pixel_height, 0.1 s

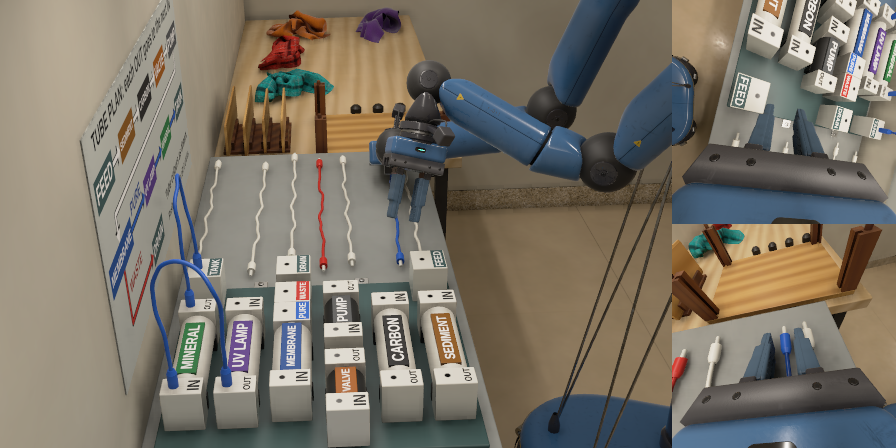R 99 828 1829, 0 50 87, 100 0 0, 29. L 96 697 1310, -21 86 -46, -95 -29 -11, 29. Base. Camera 848, -1 48 88, 100 3 0

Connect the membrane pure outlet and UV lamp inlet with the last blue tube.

R388156019500500500471 L403212151500500500500 B500500500
